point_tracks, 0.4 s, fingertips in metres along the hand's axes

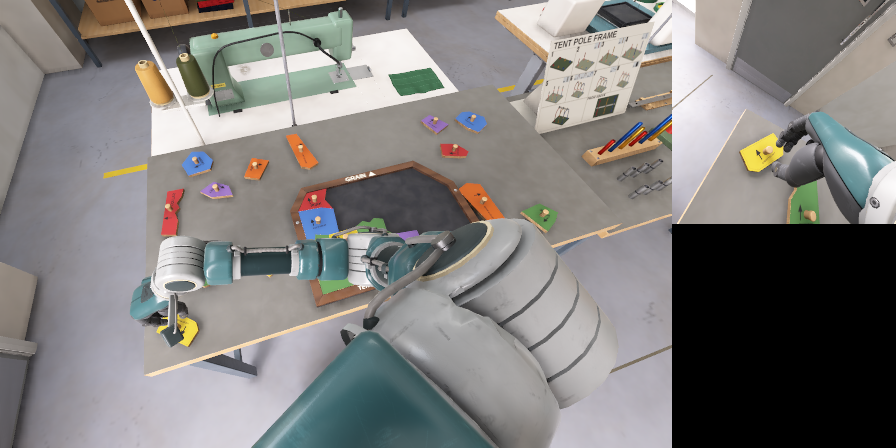R -341 192 614, 1 51 86, -98 16 -9, 22, tips 15 29 125, 24 65 125, 6 66 125, -10 40 66, -22 39 60. Base. Head -44 59. Camera 697, 0 -51 -86
0: (138.7, 298.4, 0.511)
1: (182.3, 313.1, 0.616)
2: (161.7, 316.8, 0.613)
3 thumb: (0.015, 0.029, 0.125)
4 index: (0.024, 0.065, 0.125)
5 middle: (0.006, 0.066, 0.125)
6 ring: (-0.010, 0.040, 0.066)
7 little: (-0.022, 0.039, 0.060)
base: (0.000, 0.000, 0.000)
head: (-0.773, 1.034)

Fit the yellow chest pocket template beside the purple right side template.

0: (133.9, 304.7, 0.514)
1: (177.6, 318.2, 0.619)
2: (156.8, 323.3, 0.614)
6 ring: (-0.010, 0.041, 0.066)
7 little: (-0.021, 0.039, 0.060)
